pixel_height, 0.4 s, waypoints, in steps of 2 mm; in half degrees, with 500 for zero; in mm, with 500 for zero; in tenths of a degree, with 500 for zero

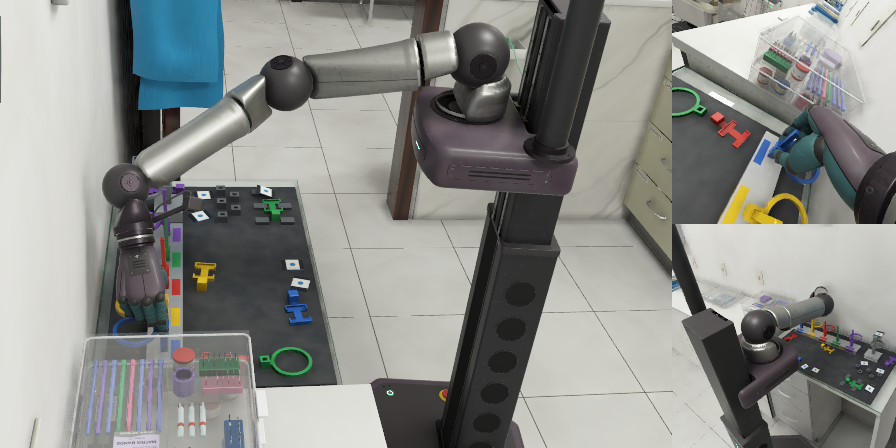R -202 923 1101, 20 98 1, 18 -3 -98, 3, tips 16 34 124, 16 59 125, 7 45 63, -11 43 56, -22 42 51. Base. Camera 1812, 5 54 84, 100 -9 0

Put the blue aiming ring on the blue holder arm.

R163332435500499500497t500514495i502487495m500500500r500500500l501499500 B499500500
